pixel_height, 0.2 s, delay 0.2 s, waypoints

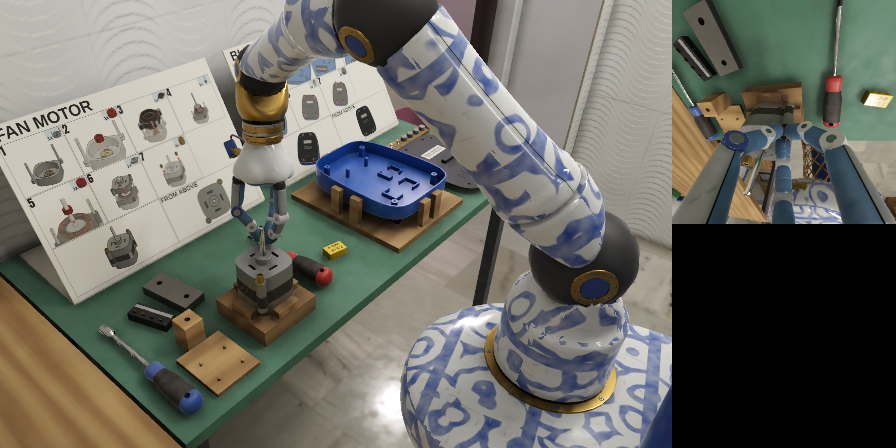R -102 560 756, -1 98 -21, 98 5 19, 5, tips 0 -10 147, 9 5 145, -11 5 147. Base. Camera 682, 1 58 81, 100 -1 0

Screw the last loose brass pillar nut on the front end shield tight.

R265229126500466507504t500497500i502501500m498501500 B500500500
